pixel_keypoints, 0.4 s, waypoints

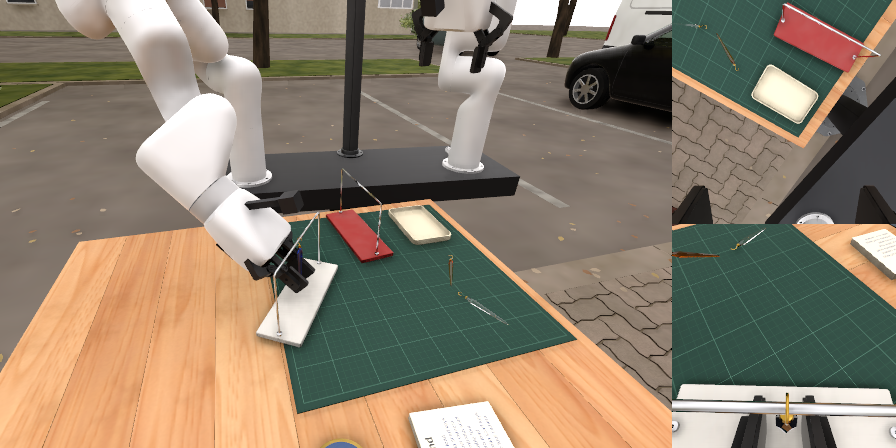R -65 75 552, 71 68 18, -26 49 -83, 24. L 199 -284 609, -4 86 51, -74 -37 56, 89. Camera 404, 2 -86 -51

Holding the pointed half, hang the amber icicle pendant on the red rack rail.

R375469496442529517423568474 L628138500
